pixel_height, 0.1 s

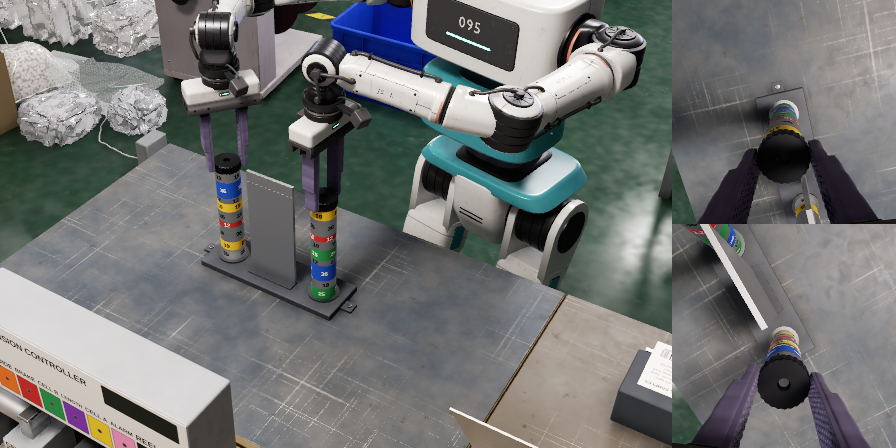R -193 950 1405, 0 100 0, -94 0 -35, 50. L -16 948 1295, -1 100 1, -60 0 -80, 51. Base. Camera 1187, 0 62 79, 100 -1 0

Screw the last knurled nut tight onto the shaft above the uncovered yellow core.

R226159237500513500512 L323194240499553500495 B500500500
